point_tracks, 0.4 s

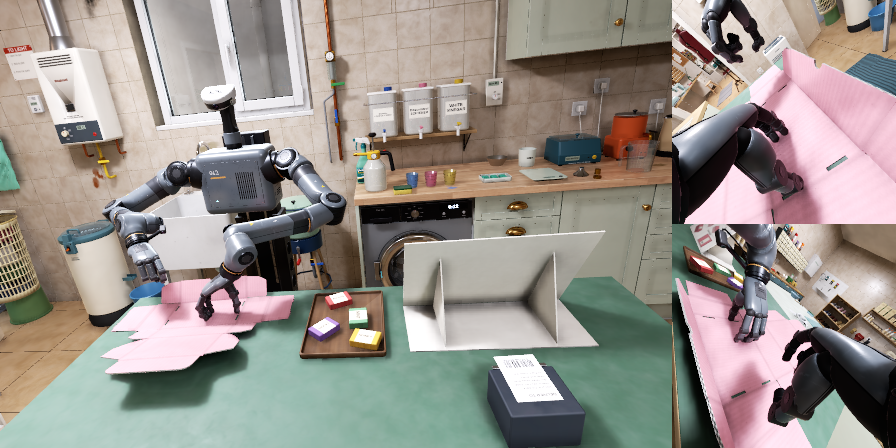R -539 181 1139, 25 96 13, 53 -3 -85, 27, tips 18 17 107, 27 76 109, 6 44 75, -13 40 67. L -338 257 1120, 12 93 35, 99 -10 -9, 65, tips 17 -6 124, 27 -88 125, 6 -87 124, -16 -87 121. Base. Camera 614, -10 -93 -35
0: (145.4, 244.9, 1.124)
1: (157.0, 281.6, 1.159)
2: (159.0, 283.2, 1.120)
3: (0.018, 0.017, 0.107)
4: (0.027, 0.076, 0.109)
5: (0.006, 0.044, 0.075)
6: (-0.013, 0.040, 0.067)
10: (212.6, 273.5, 1.078)
11: (235.8, 307.9, 1.116)
12: (208.5, 310.0, 1.123)
13: (0.017, -0.006, 0.124)
14: (0.027, -0.088, 0.125)
15: (0.006, -0.087, 0.124)
16: (-0.016, -0.087, 0.121)
base: (0.000, 0.000, 0.000)

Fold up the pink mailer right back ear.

0: (122.4, 255.7, 1.086)
1: (136.6, 293.6, 1.116)
2: (142.2, 292.8, 1.084)
4: (0.026, 0.075, 0.109)
5: (0.006, 0.044, 0.074)
6: (-0.013, 0.041, 0.067)
10: (213.1, 275.8, 1.081)
11: (236.9, 309.5, 1.119)
12: (210.0, 312.1, 1.127)
14: (0.027, -0.086, 0.125)
15: (0.006, -0.089, 0.126)
